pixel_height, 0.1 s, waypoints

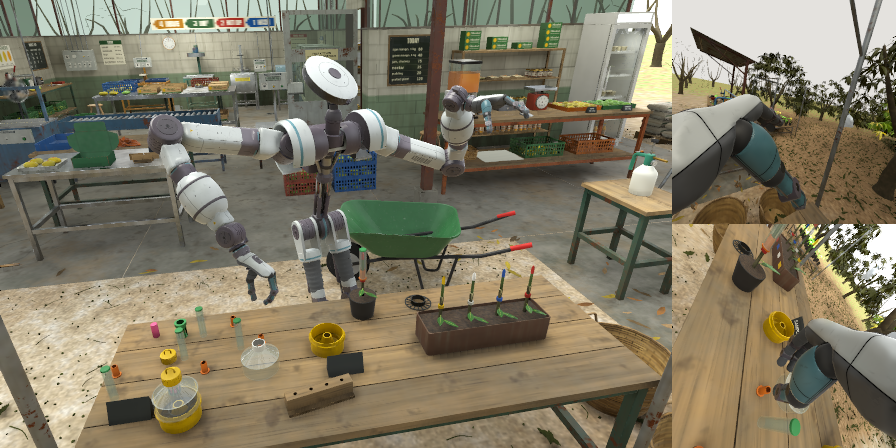R -291 874 1270, -9 97 -23, 96 2 -29, 32, tips 21 32 153, 33 84 155, 9 84 154. L 646 327 1619, 26 55 -79, -90 44 1, 119, tips 21 14 152, 30 -130 154, 6 -130 154. Base. Camera 1041, -1 42 91, 100 2 0

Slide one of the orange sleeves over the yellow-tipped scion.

R248300137500501500501t500500500 L506120713500500500500i500500500m500500500 B499500501
